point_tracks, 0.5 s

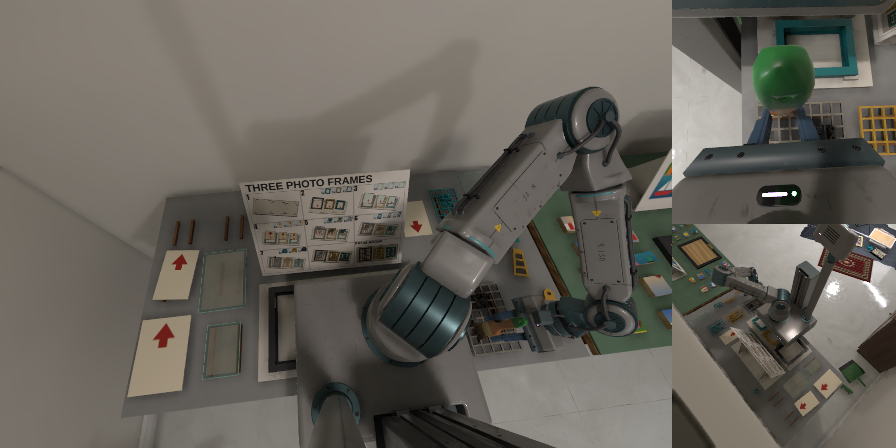R 387 255 675, -54 42 73, -14 -90 41, 35. Base. Head -6 62. Camera 797, 0 -47 -88
0: (547.5, 319.3, 0.588)
1: (497.6, 339.2, 0.664)
2: (489.2, 315.6, 0.687)
base: (0.000, 0.000, 0.000)
head: (-0.103, 1.083)

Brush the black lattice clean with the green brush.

0: (551.8, 324.0, 0.579)
1: (499.8, 341.1, 0.657)
2: (492.8, 321.4, 0.675)
